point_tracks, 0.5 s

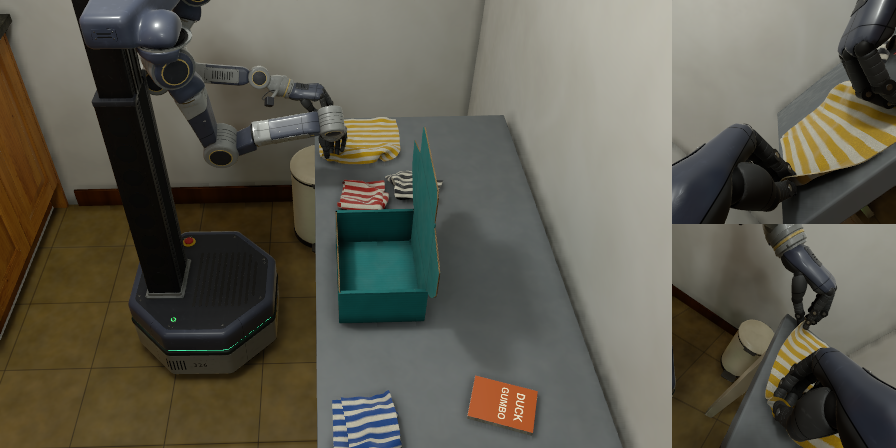R -25 -203 1989, 0 70 72, 1 -72 70, 0, tips 16 44 122, 21 58 124, 4 57 124, -13 55 122, -28 57 109. L -30 -332 2112, 50 65 57, -86 32 39, 0, tips 14 -39 125, 21 -51 126, 4 -50 126, -12 -47 122, -28 -48 110. Base. Camera 2044, 0 -72 -69
0: (325.9, 120.4, 1.903)
1: (326.2, 155.7, 1.982)
2: (326.4, 151.3, 1.996)
3: (0.016, 0.044, 0.122)
4: (0.021, 0.058, 0.124)
5: (0.004, 0.057, 0.124)
6: (-0.013, 0.055, 0.122)
7: (-0.028, 0.057, 0.109)
10: (304.8, 86.1, 2.044)
11: (322.5, 117.0, 2.116)
12: (328.0, 114.5, 2.109)
13: (0.014, -0.039, 0.125)
14: (0.021, -0.051, 0.126)
15: (0.004, -0.050, 0.126)
16: (-0.012, -0.047, 0.122)
17: (-0.028, -0.048, 0.110)
base: (0.000, 0.000, 0.000)

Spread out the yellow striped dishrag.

0: (325.7, 121.1, 1.904)
1: (326.1, 156.5, 1.983)
2: (326.3, 151.9, 1.997)
3: (0.016, 0.048, 0.121)
4: (0.021, 0.054, 0.123)
5: (0.004, 0.056, 0.123)
10: (304.3, 85.6, 2.043)
11: (321.9, 116.6, 2.115)
12: (327.6, 114.0, 2.107)
13: (0.015, -0.040, 0.124)
14: (0.021, -0.054, 0.125)
15: (0.004, -0.055, 0.125)
16: (-0.012, -0.055, 0.122)
17: (-0.028, -0.056, 0.110)
